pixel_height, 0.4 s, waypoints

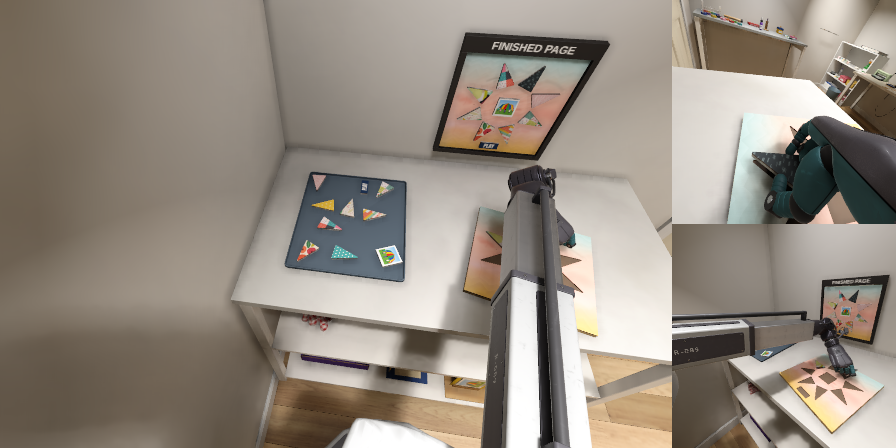R 593 748 541, 25 94 23, 63 3 -78, 10, tips 17 25 104, 18 69 104, 7 33 70, -8 29 65, -17 31 57. Base. Camera 770, 0 78 62, 100 0 0

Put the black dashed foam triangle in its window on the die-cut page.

R547238020500500500490t500505498i501495498m500500501r500500499l501500501 B500500500
